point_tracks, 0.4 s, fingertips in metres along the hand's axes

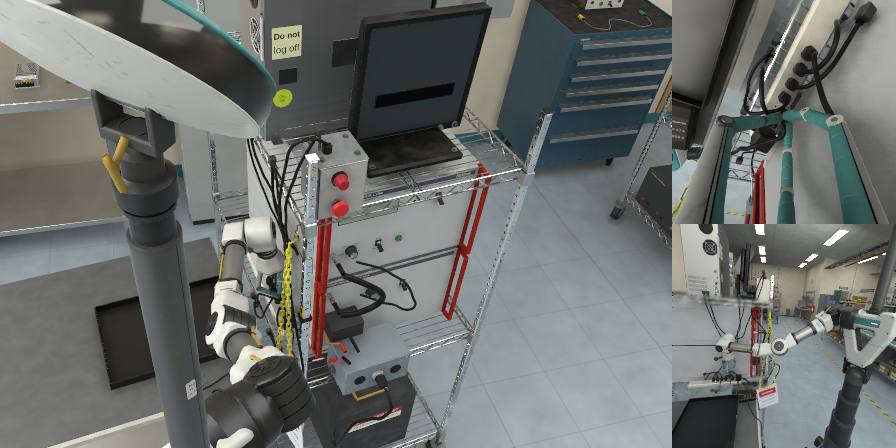R -167 215 1970, 12 67 73, 92 -35 16, 5, tips 0 -9 198, 9 -1 198, -3 9 198. Base. Camera 1608, 6 -74 -67
0: (272.3, 269.4, 1.882)
1: (275.9, 295.3, 1.968)
2: (283.8, 292.3, 1.972)
3 thumb: (0.000, -0.009, 0.198)
4 index: (0.009, -0.001, 0.198)
5 middle: (-0.003, 0.009, 0.198)
base: (0.000, 0.000, 0.000)

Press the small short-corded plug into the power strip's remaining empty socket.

0: (272.8, 272.6, 1.889)
1: (275.7, 298.8, 1.974)
2: (284.1, 295.5, 1.979)
3 thumb: (0.000, 0.005, 0.192)
4 index: (-0.011, -0.006, 0.190)
5 middle: (0.011, -0.006, 0.190)
